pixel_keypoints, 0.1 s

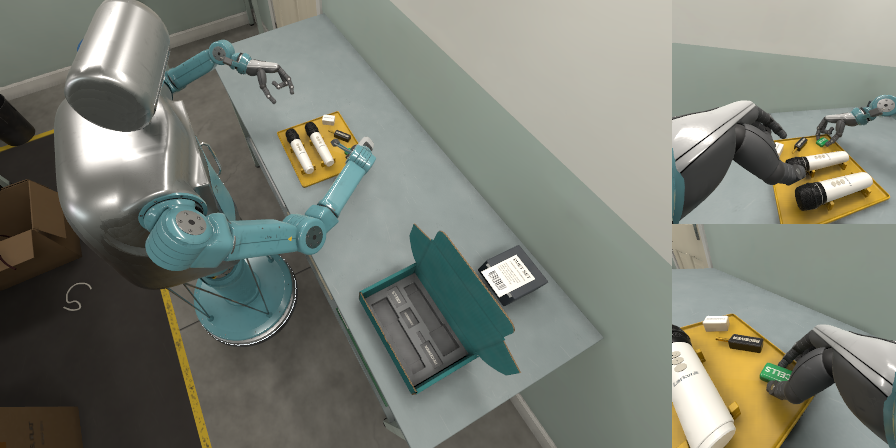R 58 -246 1173, -37 8 92, 67 -66 33, 13, tips 16 26 124, 16 65 125, 6 44 64. L -178 -424 1111, 45 85 27, -87 49 -7, 33, tips 15 -14 125, 16 -80 125, 6 -44 74. Base. Camera 939, -3 -47 -88

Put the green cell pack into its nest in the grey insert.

R533372485515390488518386484t500505499i500495499m500501499 L436256488444318491462307496t500501500i500499500m500500500
